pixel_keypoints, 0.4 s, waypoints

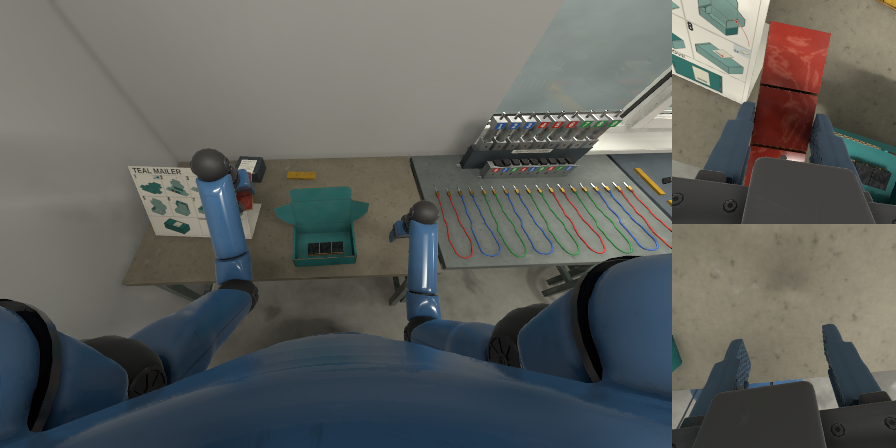R 245 50 842, -2 36 93, 100 -8 5, 64. L -301 -107 728, -8 11 99, 98 -19 10, 49. Base. Camera 858, 0 -53 -85

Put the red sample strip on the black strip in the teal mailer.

R574501506553519505574516505 L394432507417446505398451506 B503500500
